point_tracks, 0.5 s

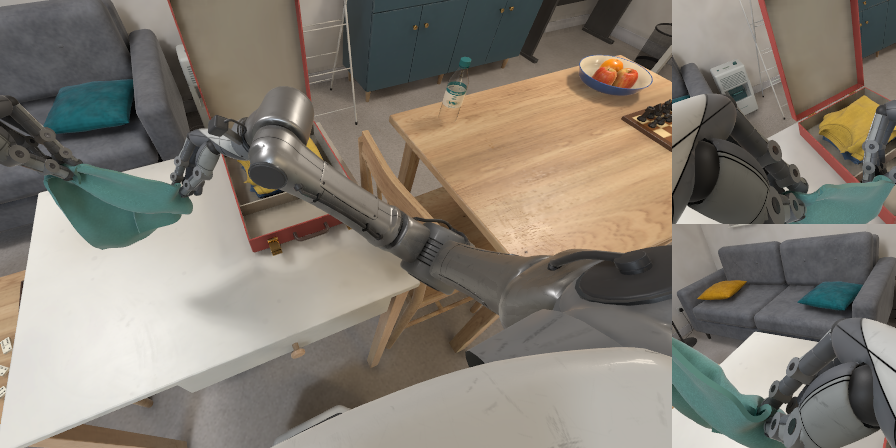R -264 -64 570, -58 75 31, -59 -65 48, 0, tips 18 45 134, 27 60 137, 6 49 133, -11 51 132. L -381 -82 456, 39 49 78, 17 80 -58, 0, tips 17 -40 135, 27 -55 136, 6 -57 135, -11 -51 131. Base. Head -24 53. Camera 681, 0 -60 -80
0: (215.5, 128.4, 0.533)
1: (185.9, 189.9, 0.565)
2: (181.7, 183.1, 0.575)
3: (0.018, 0.045, 0.134)
4: (0.027, 0.060, 0.137)
5: (0.006, 0.049, 0.133)
6: (-0.011, 0.051, 0.132)
10: (-50.4, 96.5, 0.362)
11: (60.0, 169.5, 0.450)
12: (64.5, 159.6, 0.462)
13: (0.017, -0.040, 0.135)
14: (0.027, -0.055, 0.136)
15: (0.006, -0.057, 0.135)
16: (-0.011, -0.051, 0.131)
base: (0.000, 0.000, 0.000)
head: (-0.425, 0.929)

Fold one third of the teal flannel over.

0: (213.7, 133.8, 0.541)
1: (179.3, 192.9, 0.566)
2: (175.1, 185.9, 0.576)
3: (0.019, 0.066, 0.125)
4: (0.023, 0.043, 0.130)
5: (0.006, 0.046, 0.132)
10: (-63.1, 88.8, 0.355)
11: (52.7, 164.0, 0.442)
12: (57.7, 154.1, 0.454)
13: (0.020, -0.065, 0.125)
14: (0.022, -0.041, 0.130)
15: (0.006, -0.052, 0.133)
16: (-0.011, -0.052, 0.131)
